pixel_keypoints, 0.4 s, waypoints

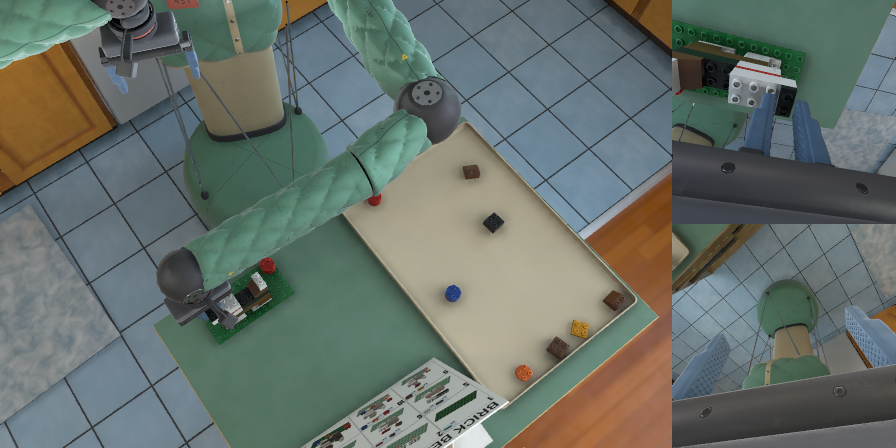R -294 -244 1084, 3 41 91, -97 22 -6, 110. L -244 167 1260, 2 40 92, -81 55 -21, 19. Camera 1335, -3 -40 -91

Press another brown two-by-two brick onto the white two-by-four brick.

R301207500 L394596478396635479413617480
